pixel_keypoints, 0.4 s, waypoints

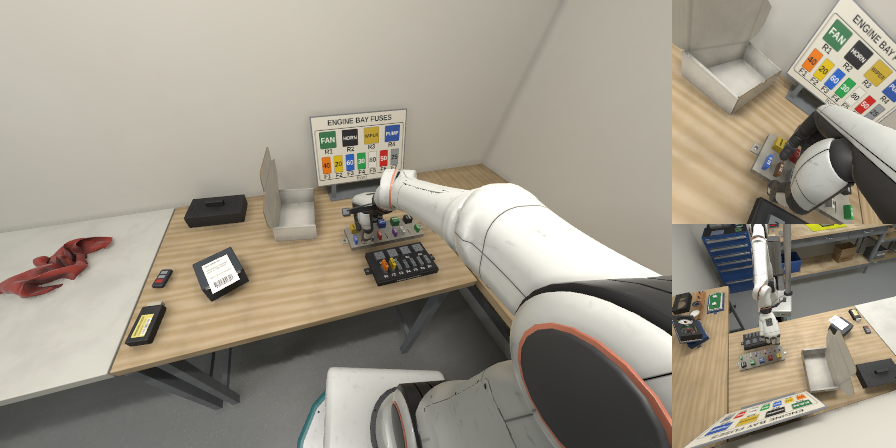R 87 29 754, 1 73 68, -23 -66 71, 21, tips 21 37 177, 22 97 178, 9 61 104, -14 57 90, -30 55 83. Base. Camera 641, 0 -72 -69

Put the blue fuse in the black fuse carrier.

R523476535522523534519510532t500501500i500500500m500501502r500500503l500500501 B500500500
